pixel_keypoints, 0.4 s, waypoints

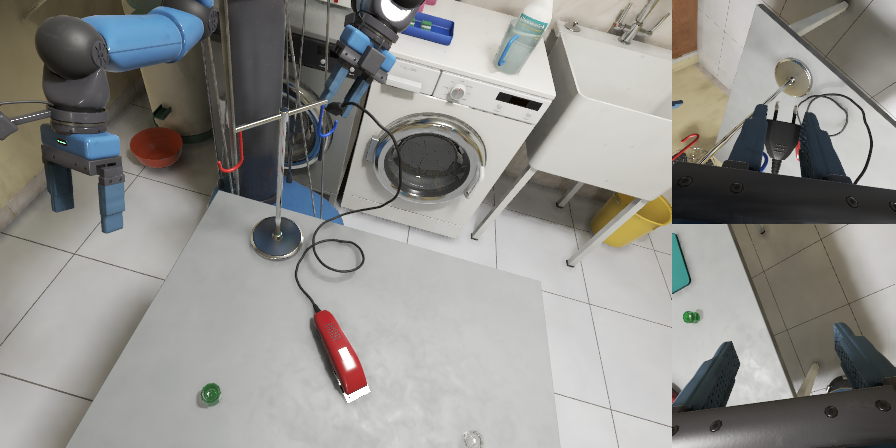R -369 -17 567, -17 91 38, -90 -30 31, 94. L -1 -220 703, -53 76 38, 80 30 51, 34. Base. Camera 675, 15 -60 -79

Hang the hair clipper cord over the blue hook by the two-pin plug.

R245360500 L516235471484333461474326485 B500500500
